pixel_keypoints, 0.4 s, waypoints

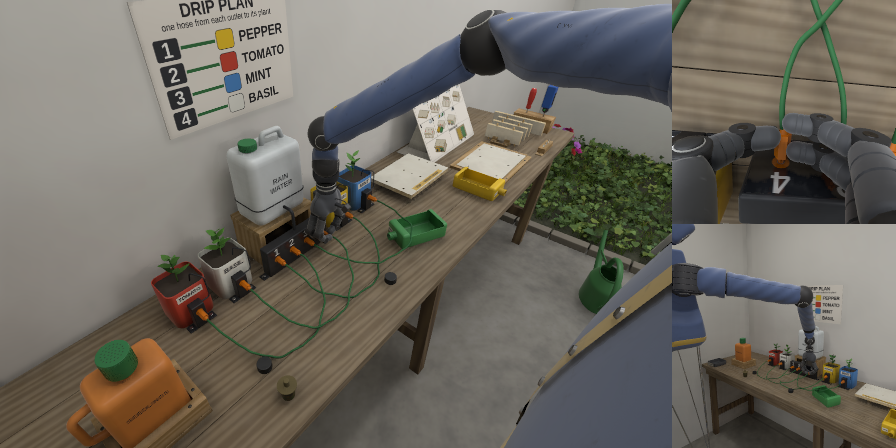R -28 38 1194, 0 79 62, -65 47 -60, 3, tips 0 -15 159, 15 8 162, -15 14 160. Base. Camera 1566, -2 -79 -61

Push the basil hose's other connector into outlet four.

R489470502491513499488517504t500522485i500479485m500482489 B500500500
